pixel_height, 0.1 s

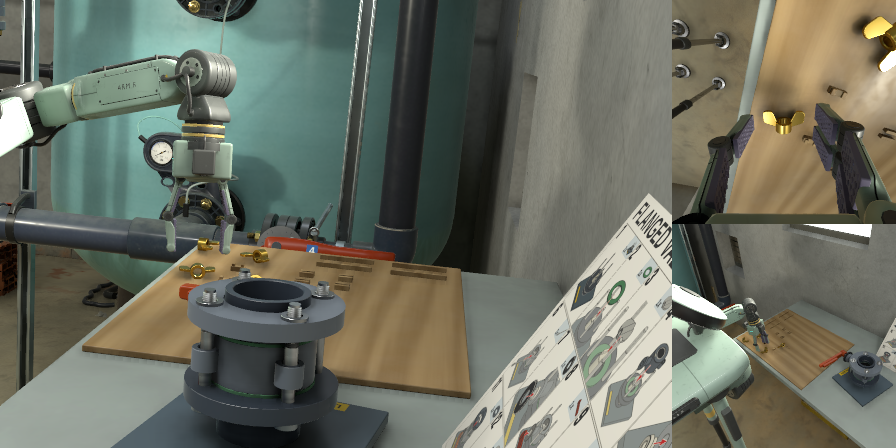R -178 317 1322, 3 99 -14, 98 0 20, 65. Base. Camera 376, 2 20 98, 100 -8 0

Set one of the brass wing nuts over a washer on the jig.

R197246050500501500500 B500500500
